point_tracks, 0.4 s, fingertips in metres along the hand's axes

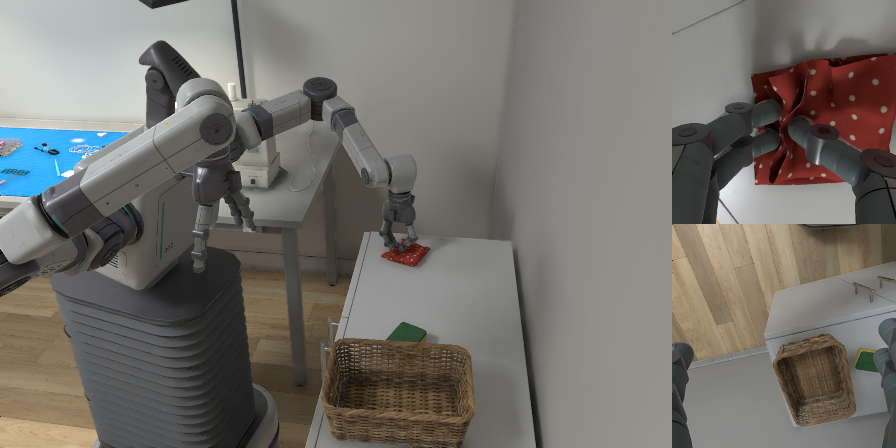R -192 27 1030, 3 86 51, 37 -48 80, 126, tips 0 -75 146, 12 74 147, -12 74 147. L 173 63 1684, 3 86 50, 83 26 -50, 5, tips 0 12 143, 12 -10 145, -12 -10 145. Camera 926, -3 -86 -51
0: (213.0, 175.1, 0.970)
1: (198.5, 261.8, 0.972)
2: (243.0, 218.6, 1.088)
3 thumb: (0.000, -0.075, 0.146)
4 index: (0.012, 0.074, 0.147)
5 middle: (-0.012, 0.074, 0.147)
10: (398.2, 207.8, 1.624)
11: (401.2, 247.0, 1.678)
12: (393.4, 244.5, 1.690)
13 thumb: (0.000, 0.012, 0.143)
14 index: (0.012, -0.010, 0.145)
15 middle: (-0.012, -0.010, 0.145)

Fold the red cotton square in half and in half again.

0: (212.6, 174.9, 0.970)
1: (198.3, 261.6, 0.972)
2: (242.7, 218.4, 1.089)
10: (398.2, 207.4, 1.623)
11: (403.1, 247.3, 1.674)
12: (391.5, 243.6, 1.692)
13 thumb: (0.000, 0.019, 0.147)
14 index: (0.012, -0.015, 0.147)
15 middle: (-0.012, -0.015, 0.147)
